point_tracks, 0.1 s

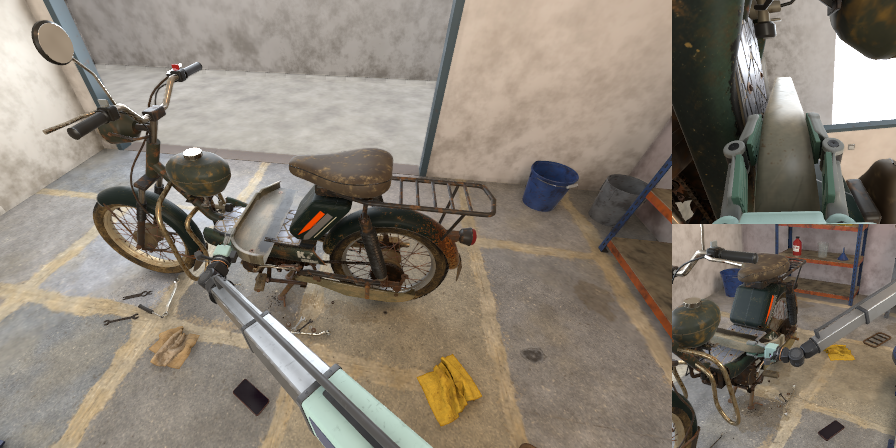R -413 47 1244, 7 -67 74, 5 -74 -67, 44. Base. Head 3 41. Camera 1357, 0 -75 -66
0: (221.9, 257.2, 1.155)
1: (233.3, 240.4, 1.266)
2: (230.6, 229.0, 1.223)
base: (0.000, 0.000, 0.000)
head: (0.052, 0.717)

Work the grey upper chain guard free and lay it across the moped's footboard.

0: (222.8, 259.7, 1.167)
1: (233.9, 241.5, 1.273)
2: (231.2, 232.0, 1.235)
